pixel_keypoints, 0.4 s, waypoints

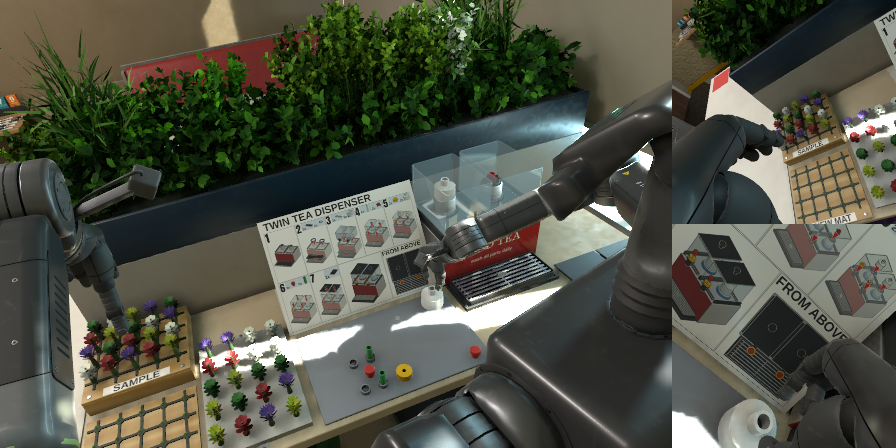R 243 140 1128, 13 80 58, -41 -49 77, 22, tips 15 21 124, 15 72 125, 7 44 74, -10 40 66, -22 39 60. L -280 92 563, 13 81 56, 51 44 -74, 96, tips 15 12 123, 21 -106 124, 4 -106 125, -13 -107 122, -28 -104 102. Base. Camera 1670, -13 -82 -56

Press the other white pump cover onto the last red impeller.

R595540516598600518591587512t500500500i500500500m500500500r500500499l500500500 L234490500285648500272571500 B500500500
